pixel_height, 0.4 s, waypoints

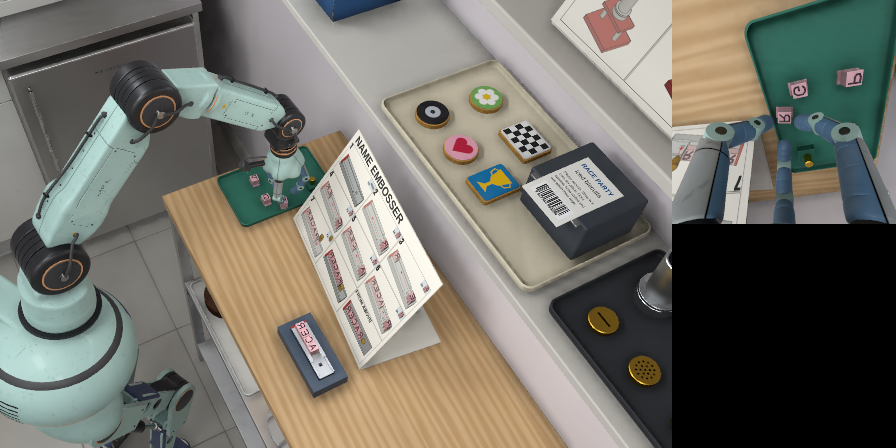R -53 1485 1169, 0 100 -1, 25 1 97, 29, tips 0 -22 146, 20 11 146, -20 12 147. Base. Camera 1544, 4 81 59, 100 -5 0

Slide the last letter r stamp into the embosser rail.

R284197030501500500501i500500500m500499499 B500500500
